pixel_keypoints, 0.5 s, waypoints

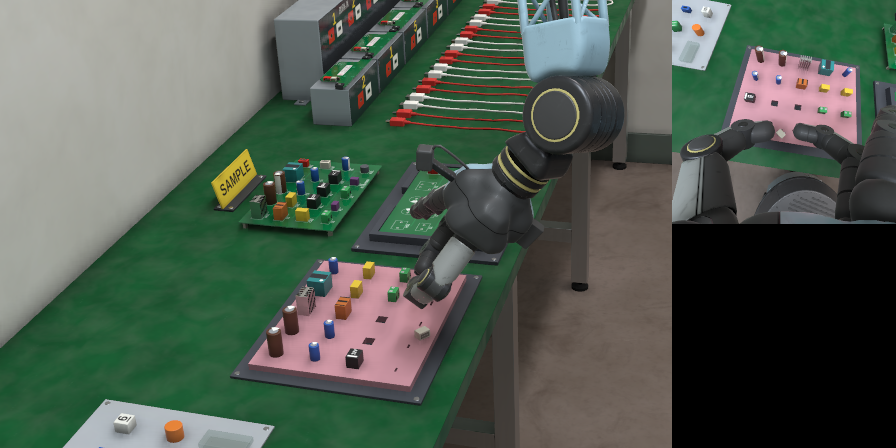R 95 66 1312, -55 65 53, 23 -49 84, 22, tips 0 -24 158, 30 122 159, 0 22 160, -30 124 157. Camera 736, -9 -89 -45

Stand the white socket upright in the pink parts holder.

R641567476567615509594591502t500500500i500502498m500499500r500500501
